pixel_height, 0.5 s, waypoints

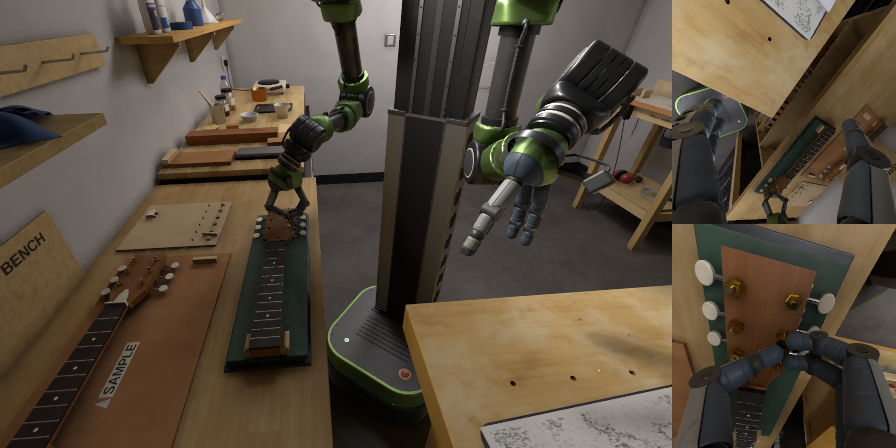R -141 497 777, 1 99 -12, 92 4 39, 0, tips 0 -9 130, 12 10 131, -12 6 130. L 226 283 378, -24 96 -17, -78 -29 -56, 126, tips 0 75 145, 12 -74 147, -12 -74 147. Base. Camera 557, -1 56 83, 100 2 0

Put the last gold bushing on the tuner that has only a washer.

R289217056500500500501t500503498i500495497m500500500 L497238273 B500500500
